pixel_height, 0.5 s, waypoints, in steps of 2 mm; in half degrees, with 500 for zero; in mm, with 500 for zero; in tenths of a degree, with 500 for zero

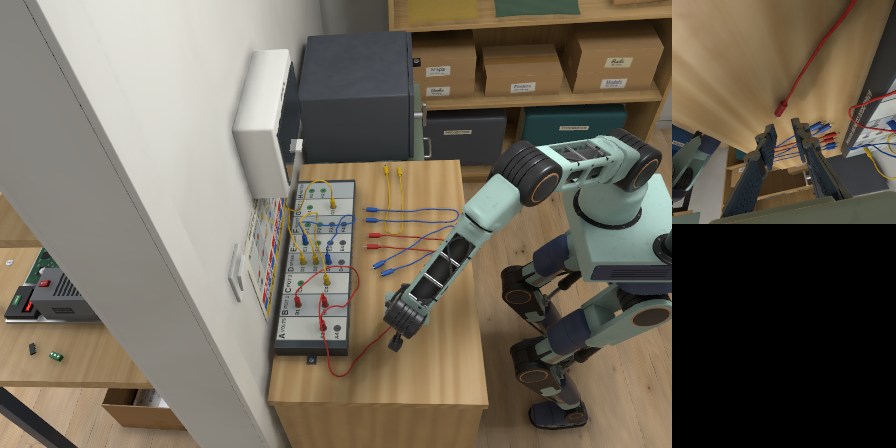R 64 1184 765, 8 77 63, -99 -1 14, 28. Base. Camera 2005, -7 75 65, 100 10 0

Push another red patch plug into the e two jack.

R409303404530500496500 B500500500
